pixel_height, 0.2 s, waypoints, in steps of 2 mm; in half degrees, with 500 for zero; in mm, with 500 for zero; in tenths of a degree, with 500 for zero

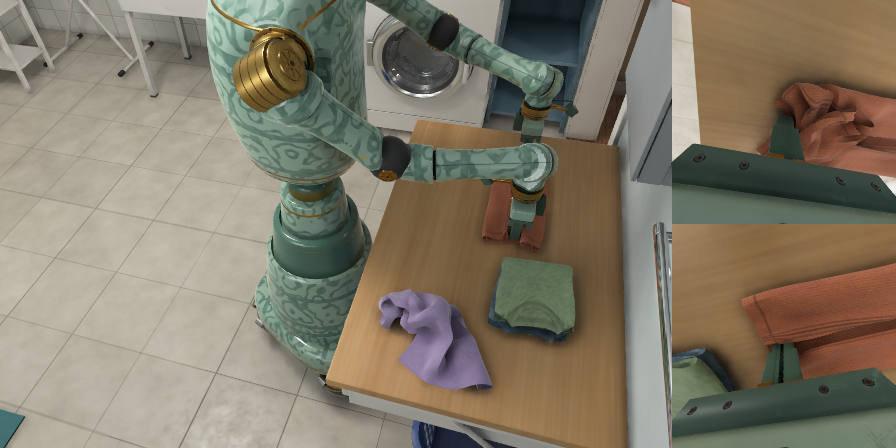R 345 976 859, -1 100 0, 28 0 96, 2. L 428 977 1123, -2 100 -8, -29 -9 -95, 0. Base. Camera 1790, -5 73 68, 100 6 0

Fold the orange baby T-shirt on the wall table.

R514232406500500500502 L524155405500500500500
